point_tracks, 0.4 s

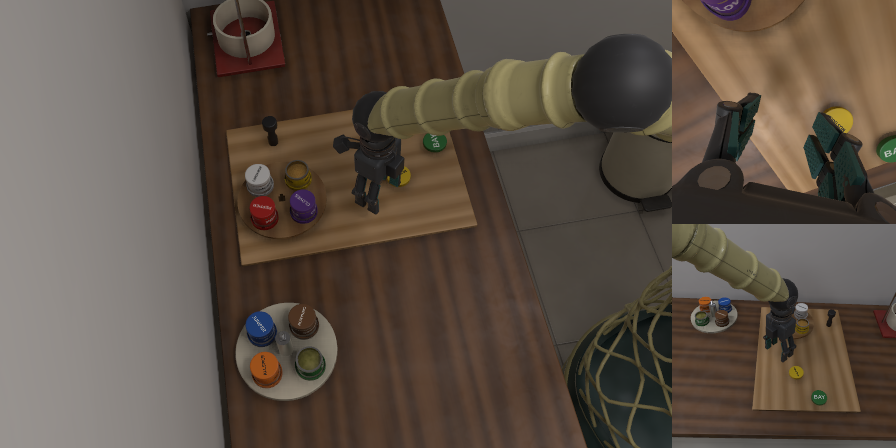R 83 -68 1492, 5 50 87, 58 -72 38, 64. Base. Camera 1341, -5 -50 -87
0: (376.8, 153.2, 1.388)
1: (365.0, 203.6, 1.475)
2: (388.7, 173.4, 1.508)
base: (0.000, 0.000, 0.000)

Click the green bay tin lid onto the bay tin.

0: (409.9, 120.4, 1.431)
1: (396.8, 171.0, 1.520)
2: (419.3, 142.2, 1.551)
